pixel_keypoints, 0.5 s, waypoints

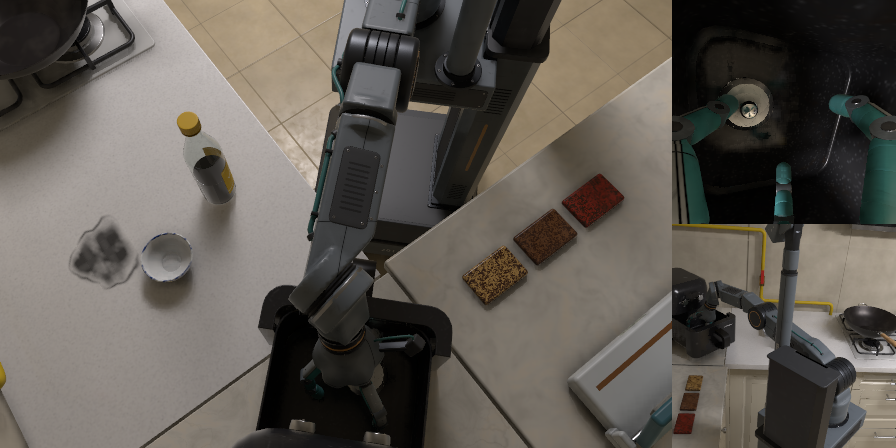R 31 243 833, 14 67 73, -50 68 -53, 99, tips 0 -58 147, 50 28 147, -50 28 147. Camera 954, -1 -37 -93

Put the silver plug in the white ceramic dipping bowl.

R509686520537701515501794521t500506500i496498500m504498500
